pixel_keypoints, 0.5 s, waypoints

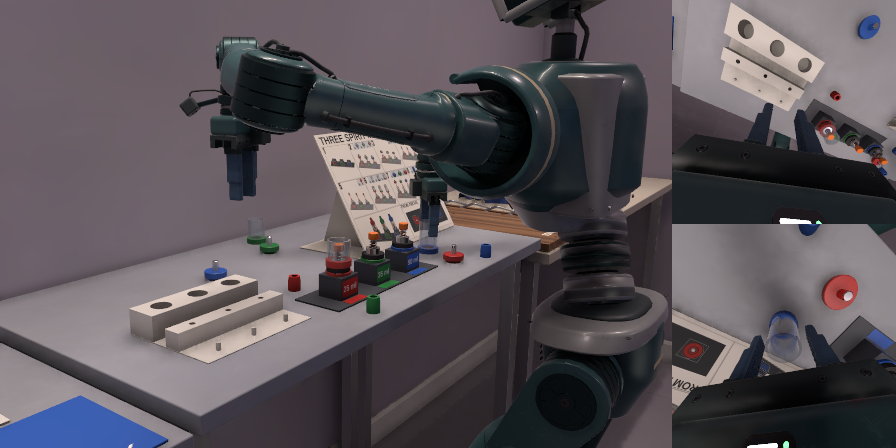R 212 10 1540, -1 97 23, 14 22 -96, 58. L -150 -54 1087, 0 98 22, 38 -20 90, 31. Base. Camera 406, 0 -98 -22

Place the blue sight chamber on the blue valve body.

R592427501590503483592506518 L405337500 B500500500
